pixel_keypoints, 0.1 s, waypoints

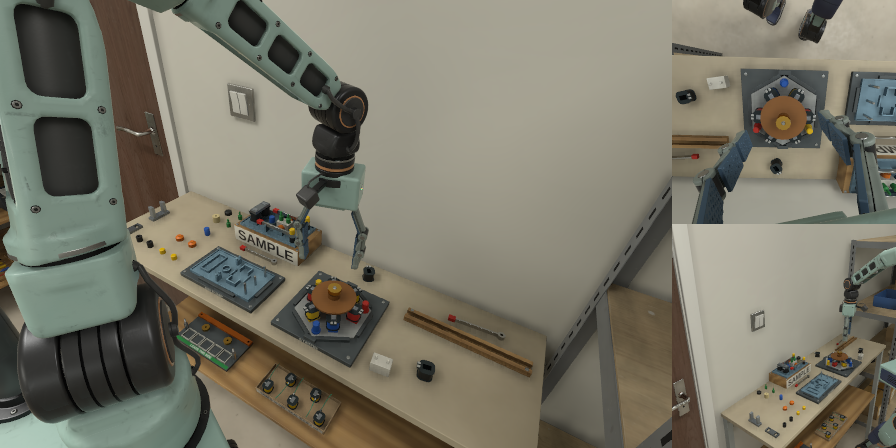R -12 57 670, -5 82 58, -97 -18 16, 90. Base. Camera 1467, 6 -82 -56

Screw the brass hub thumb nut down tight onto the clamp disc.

R488460454516553456456535457 B500500500
